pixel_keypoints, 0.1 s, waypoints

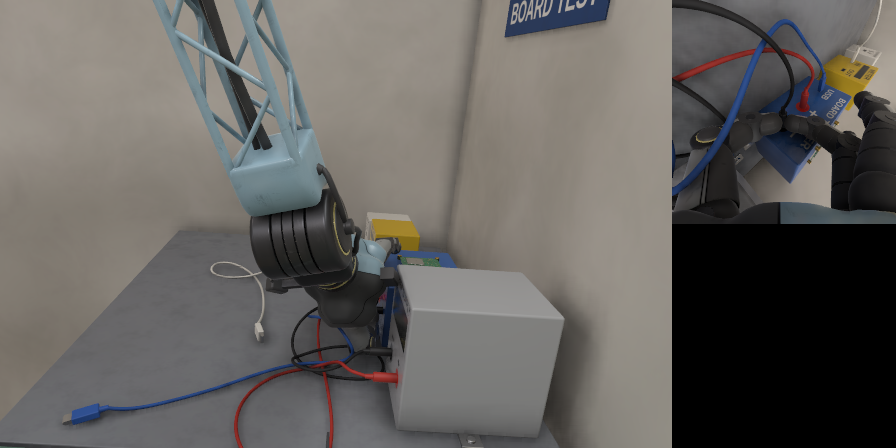R 52 122 746, 31 40 86, 6 -91 41, 2, tips 0 -15 160, 30 96 175, 0 11 162, -30 96 175. Camera 378, 7 -95 -29

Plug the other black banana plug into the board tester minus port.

R511586498534632500534615498t500505494i500516491m500492491r500516491
